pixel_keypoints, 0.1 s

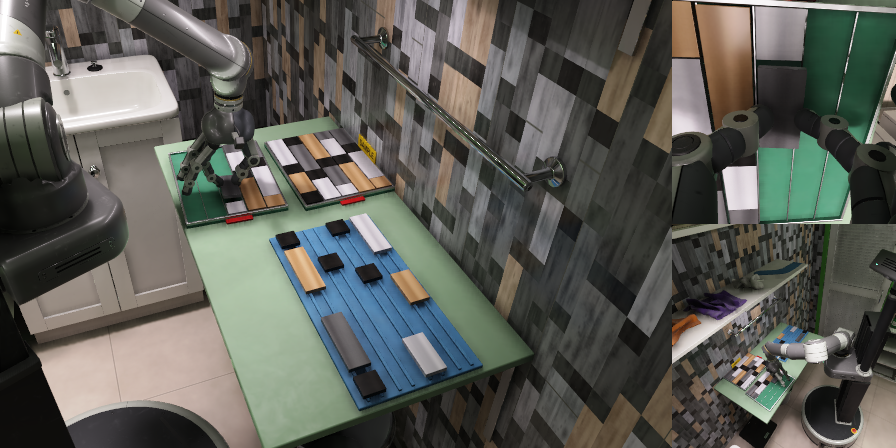R -247 -107 1358, -12 80 59, -94 11 -34, 17, tips 0 -21 176, 30 95 176, 0 19 179, -30 98 176. Base. Camera 818, 3 -79 -62

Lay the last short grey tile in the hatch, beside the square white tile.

R393364504396433503387433507t500513495i500500500m500480492r500500500 B500500500
